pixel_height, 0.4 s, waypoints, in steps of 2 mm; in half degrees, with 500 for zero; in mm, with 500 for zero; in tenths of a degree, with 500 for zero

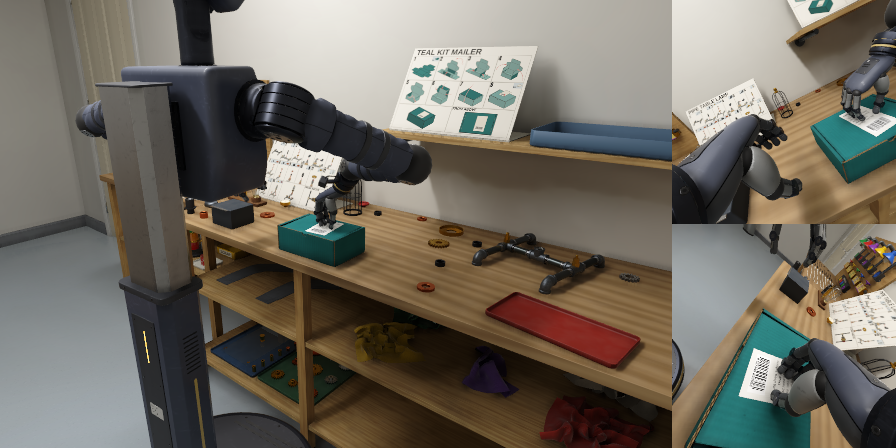R -35 503 1442, 0 100 0, -68 0 73, 25, tips 15 26 124, 21 67 125, 4 66 125, -13 68 122, -27 69 109. L -272 417 1519, 42 91 5, -63 33 -71, 62, tips 15 -8 124, 21 -85 125, 4 -85 125, -13 -86 122, -27 -87 109. Base. Camera 1381, 0 33 94, 100 1 0

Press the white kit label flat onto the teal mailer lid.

R326219445500500501499t499501500i500500500m500501501r500499500l500500500 L254191482500500500501t500501500i500500500m500500500r500500500l500500500 B500500501
